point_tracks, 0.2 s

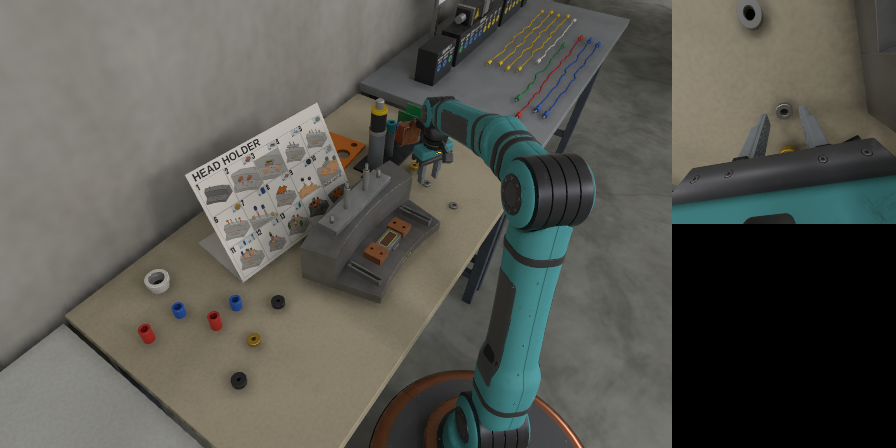R 277 -143 1416, 0 69 72, -87 35 -34, 42. Base. Camera 949, 1 -70 -72
0: (433.1, 143.2, 1.330)
1: (435.1, 172.5, 1.427)
2: (418.7, 179.0, 1.406)
base: (0.000, 0.000, 0.000)

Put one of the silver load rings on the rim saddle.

0: (432.4, 147.3, 1.340)
1: (434.4, 176.1, 1.437)
2: (418.1, 182.6, 1.416)
